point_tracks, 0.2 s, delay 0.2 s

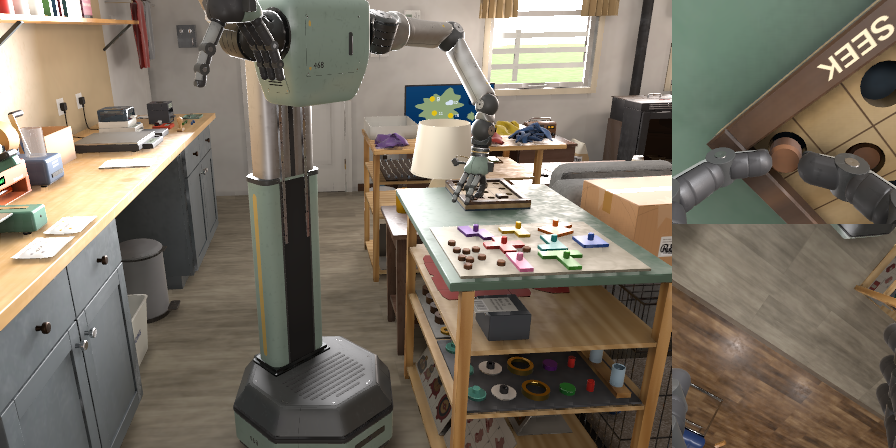R -170 -261 970, 2 94 33, 73 -24 64, 126, tips 0 -75 145, 23 74 147, 0 74 147, -23 74 147. L 467 -84 1884, -7 97 23, 67 -13 73, 15, tips 0 18 129, 23 -91 138, 0 -15 131, -23 -91 138. Base. Camera 1365, -2 -94 -33
0: (231.5, -1.0, 0.930)
1: (200.1, 76.3, 0.923)
2: (270.8, 70.4, 1.017)
3: (0.000, -0.075, 0.145)
4: (0.023, 0.074, 0.147)
5: (0.000, 0.074, 0.147)
6: (-0.023, 0.074, 0.147)
10: (477.5, 162.8, 1.856)
11: (475.5, 197.6, 1.897)
12: (470.4, 198.6, 1.871)
13: (0.000, 0.018, 0.129)
14: (0.023, -0.091, 0.138)
15: (0.000, -0.015, 0.131)
16: (-0.023, -0.091, 0.138)
base: (0.000, 0.000, 0.000)

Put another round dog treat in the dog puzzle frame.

0: (231.3, -1.0, 0.930)
1: (200.1, 76.3, 0.923)
2: (270.6, 70.4, 1.017)
10: (477.4, 163.0, 1.857)
11: (476.0, 197.7, 1.901)
12: (469.6, 198.9, 1.869)
13: (0.000, 0.023, 0.128)
14: (0.023, -0.094, 0.136)
15: (0.000, -0.019, 0.130)
16: (-0.023, -0.094, 0.136)
